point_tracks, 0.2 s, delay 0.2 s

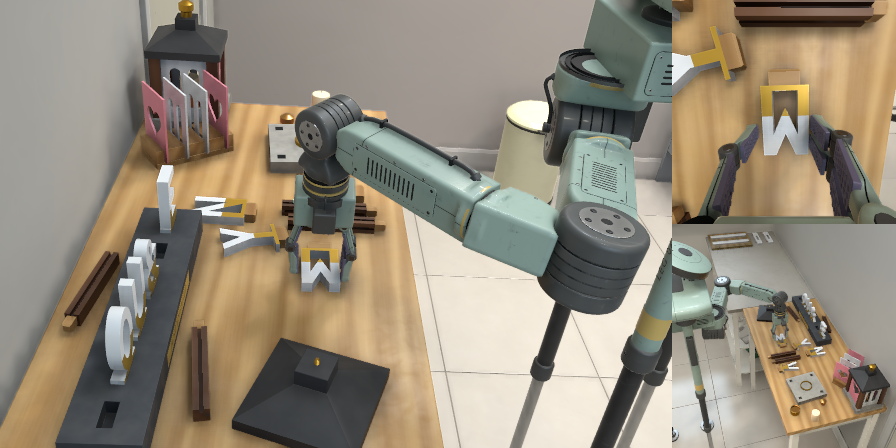R -25 59 1095, -7 75 66, 100 5 5, 64. Base. Camera 1489, 7 -83 -55
0: (323.3, 200.8, 1.016)
1: (290.9, 260.8, 1.092)
2: (346.3, 263.3, 1.097)
base: (0.000, 0.000, 0.000)

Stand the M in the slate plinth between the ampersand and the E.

0: (323.0, 218.0, 0.997)
1: (290.9, 260.1, 1.095)
2: (346.1, 262.7, 1.099)
